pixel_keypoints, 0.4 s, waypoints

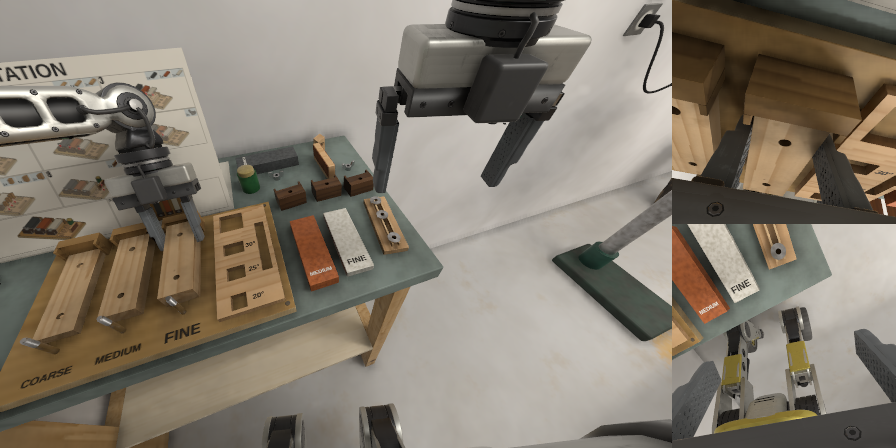R 106 -51 256, 0 67 75, 100 -6 6, 110. L -274 25 434, 16 91 37, 94 -26 23, 47. Base. Head -5 48. Camera 382, 0 -67 -75

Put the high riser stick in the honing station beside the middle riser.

R693214479 L314418496369510502319529494 B500500500
